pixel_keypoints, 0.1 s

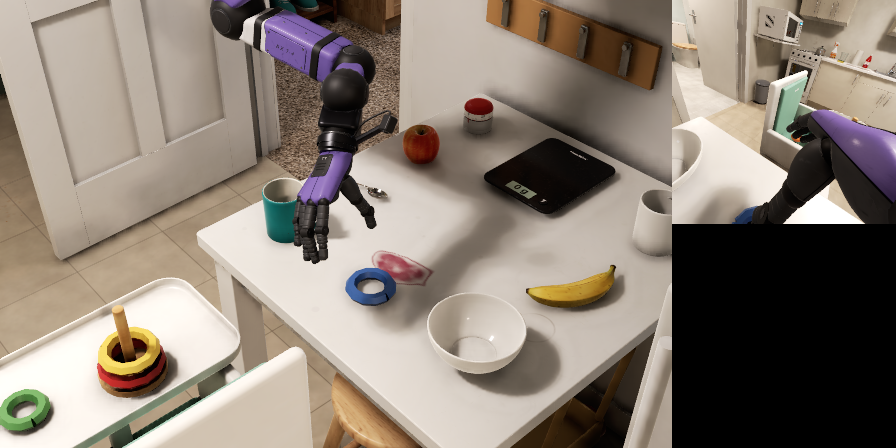R 16 23 1344, 31 91 28, -64 42 -65, 93, tips 15 -15 120, 22 109 116, 4 110 120, -12 110 117, -28 105 95. Base. Camera 1001, -3 -79 -62

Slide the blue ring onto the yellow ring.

R493415517538494519498542517t500500500i500501500m500500500r500499500l500500500
